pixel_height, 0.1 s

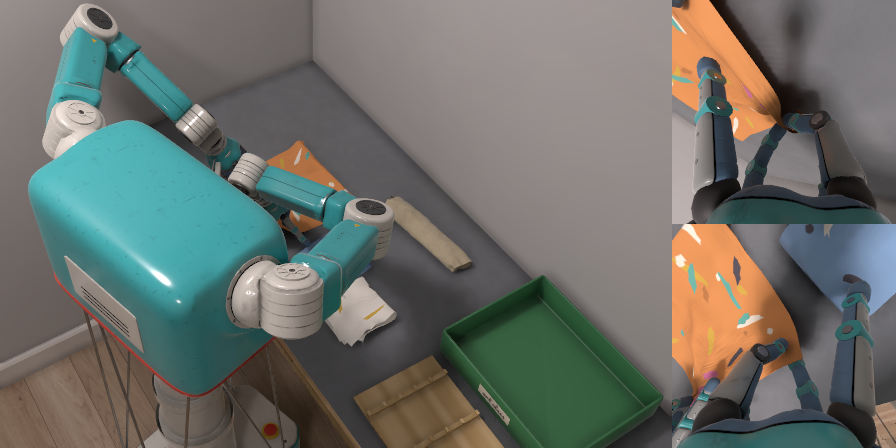R -92 1439 1237, 29 94 21, -70 35 -63, 0, tips 0 -3 124, 83 0 119, 0 9 127, -76 0 122. L -200 1445 1402, 36 90 23, -67 42 -61, 0, tips 0 7 121, 83 0 119, 0 -5 119, -75 0 122. Base. Camera 1484, 1 76 65, 100 -2 0

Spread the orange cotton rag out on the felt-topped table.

R272230035501500499500t500521486i503500498m500467477r500500500 L230178029502500498500t500489493i502500498m500515490r499500500 B500500500
